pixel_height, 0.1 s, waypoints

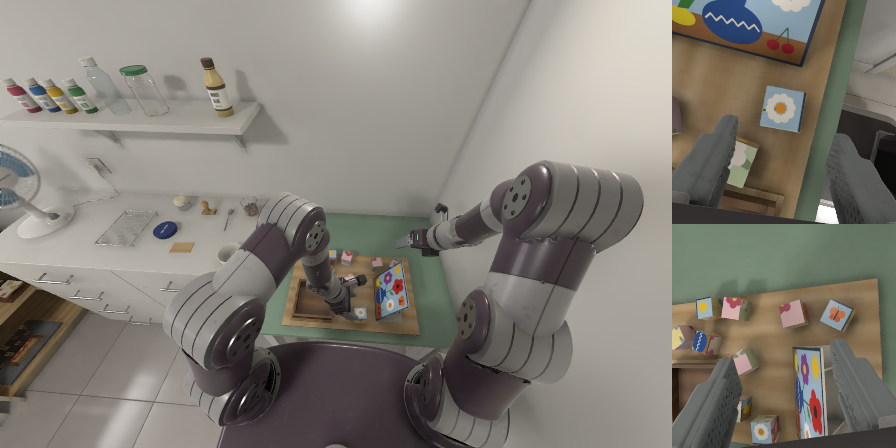R 237 592 422, -28 86 43, 96 29 6, 66. L 54 744 284, 44 90 2, 2 1 -100, 66. Base. Camera 871, 0 76 66, 100 0 0

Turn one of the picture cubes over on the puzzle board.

R409244280501500500500 L355307112500500498500 B501499500
